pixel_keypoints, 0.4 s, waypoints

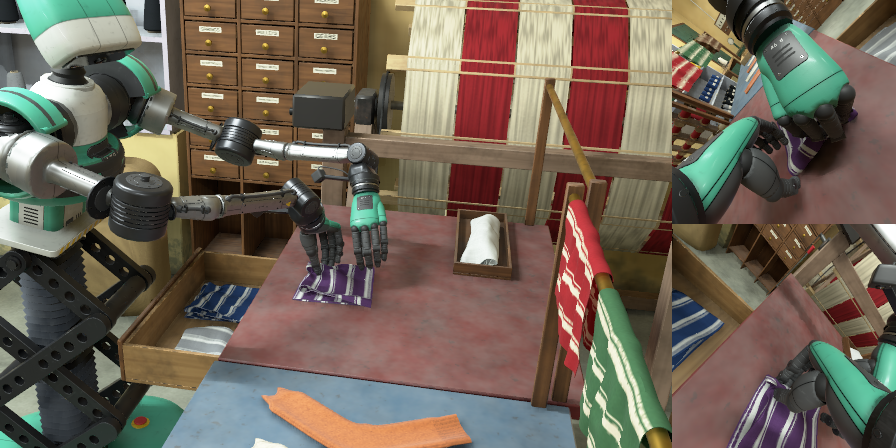R -38 90 1567, 12 93 36, 19 -38 91, 2, tips 13 33 125, 21 49 125, 3 51 125, -13 48 122, -28 49 109. L 62 73 1564, 13 94 32, 7 -33 94, 51, tips 15 -14 124, 21 -80 125, 4 -80 125, -13 -81 122, -28 -83 109. Base. Camera 1513, 3 -92 -39

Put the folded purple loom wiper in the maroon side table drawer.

R474484500480563502482558498t504519494i499493497m501495498r500499500l500500500 L520488507527557504527574509t500499500i500500500m500500500r500501500l500501500 B500500500
